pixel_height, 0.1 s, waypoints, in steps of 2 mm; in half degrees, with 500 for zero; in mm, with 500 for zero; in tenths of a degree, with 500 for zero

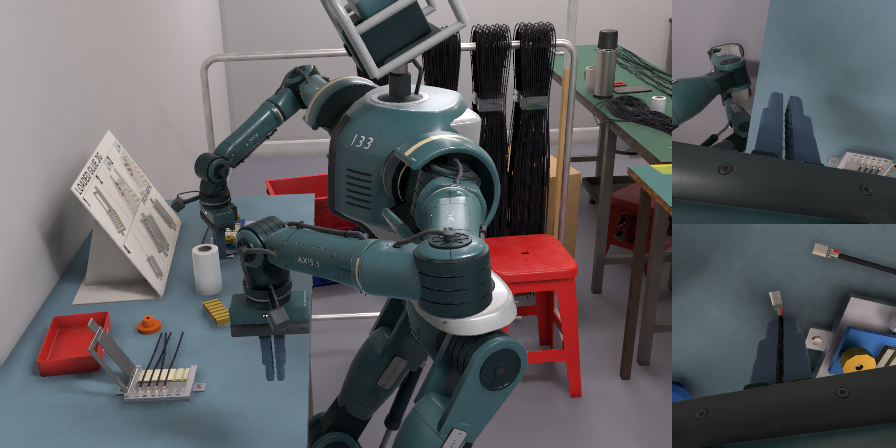R -300 791 1708, 0 100 0, -44 0 90, 2. L -117 666 1019, 1 100 0, -100 1 -1, 5. Base. Camera 1598, -2 39 92, 100 4 0

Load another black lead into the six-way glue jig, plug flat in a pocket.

R217226437500499500498 L275370466501500501503 B500500500
